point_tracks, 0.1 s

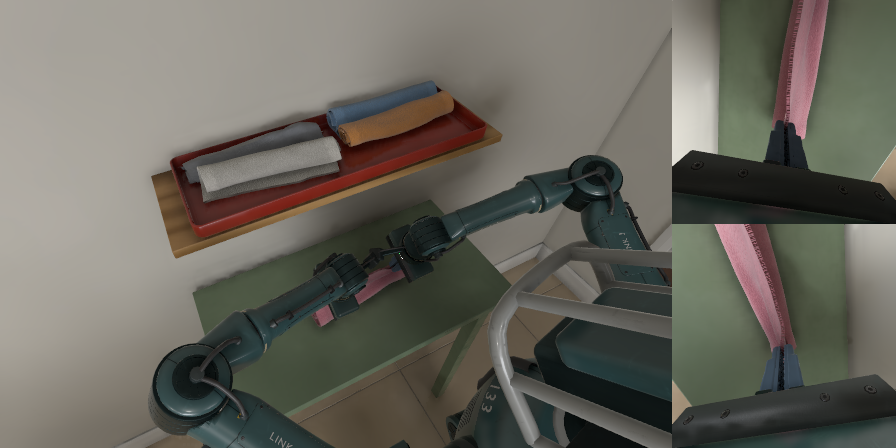R 140 97 918, -16 36 92, -42 -87 26, 4. L -15 162 863, -16 36 92, 41 87 -27, 3. Base. Camera 836, -1 -67 -75
0: (412.2, 249.1, 0.808)
1: (397.0, 268.8, 0.915)
2: (392.4, 259.7, 0.921)
10: (336.8, 285.1, 0.752)
11: (330.1, 301.5, 0.860)
12: (325.9, 291.9, 0.866)
base: (0.000, 0.000, 0.000)

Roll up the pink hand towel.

0: (406.2, 249.1, 0.834)
1: (391.5, 266.7, 0.943)
2: (387.1, 257.7, 0.949)
10: (332.6, 282.1, 0.777)
11: (325.5, 296.9, 0.885)
12: (321.4, 287.3, 0.891)
